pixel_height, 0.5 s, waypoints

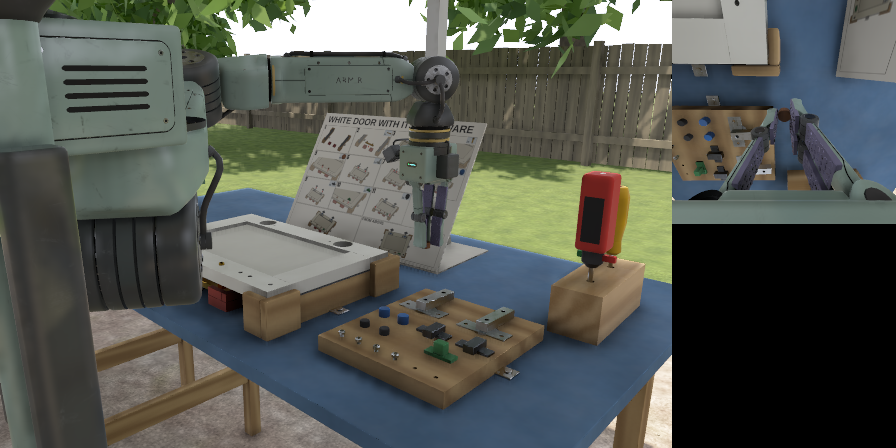R 145 257 899, 0 100 1, 70 -1 71, 15. Base. Camera 360, 0 26 97, 100 0 0

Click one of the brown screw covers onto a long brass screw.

R309238104499500501493
